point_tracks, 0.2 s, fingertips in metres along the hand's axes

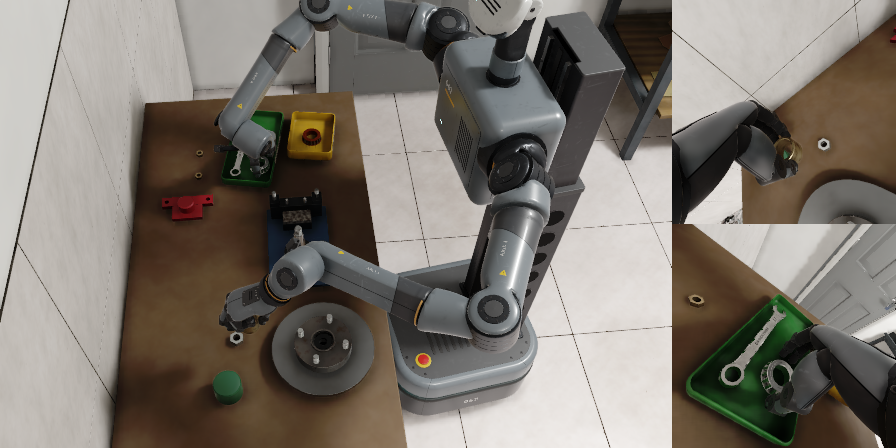R -201 -166 1878, 0 59 80, 8 -80 59, 63, tips 17 7 123, 27 87 124, 6 87 124, -13 40 67. L -175 195 1436, 0 60 80, 100 -7 5, 32, tips 17 -23 123, 26 -71 124, 6 -71 125, -14 -43 56. Base. Camera 1426, 1 -60 -80
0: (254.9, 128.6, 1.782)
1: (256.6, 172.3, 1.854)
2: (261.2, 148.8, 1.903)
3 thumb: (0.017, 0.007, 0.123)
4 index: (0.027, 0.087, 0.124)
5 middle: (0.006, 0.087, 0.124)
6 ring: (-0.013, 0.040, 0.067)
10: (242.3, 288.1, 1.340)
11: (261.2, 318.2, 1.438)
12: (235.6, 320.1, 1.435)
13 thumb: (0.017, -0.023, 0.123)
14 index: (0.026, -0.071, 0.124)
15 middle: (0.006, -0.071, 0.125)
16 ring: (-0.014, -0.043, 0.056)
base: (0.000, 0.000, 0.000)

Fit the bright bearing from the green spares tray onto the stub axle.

0: (254.9, 128.9, 1.783)
1: (256.9, 171.1, 1.858)
2: (260.9, 150.6, 1.901)
3 thumb: (0.017, 0.013, 0.123)
4 index: (0.026, 0.081, 0.124)
5 middle: (0.006, 0.082, 0.124)
6 ring: (-0.013, 0.040, 0.066)
10: (242.4, 288.0, 1.340)
11: (257.5, 318.4, 1.437)
12: (239.4, 319.8, 1.435)
13 thumb: (0.020, -0.052, 0.113)
14 index: (0.025, -0.055, 0.120)
15 middle: (0.006, -0.057, 0.120)
16 ring: (-0.013, -0.042, 0.056)
